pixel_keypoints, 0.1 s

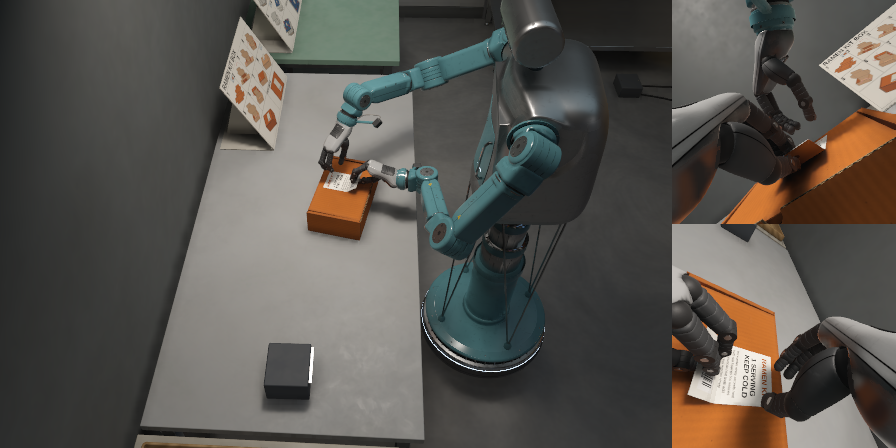R -1 -184 1942, -1 68 73, -72 51 -48, 30, tips 15 25 124, 21 69 125, 4 70 125. L 64 -138 1937, -70 30 64, 68 55 49, 0, tips 15 -40 124, 21 -50 125, 5 -53 125. Base. Camera 1485, -2 -65 -76

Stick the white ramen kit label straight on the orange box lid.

R498376500504415502490428499t500500500i500500500m500500500 L549411500t501491497i499507497m500503499 B500500500
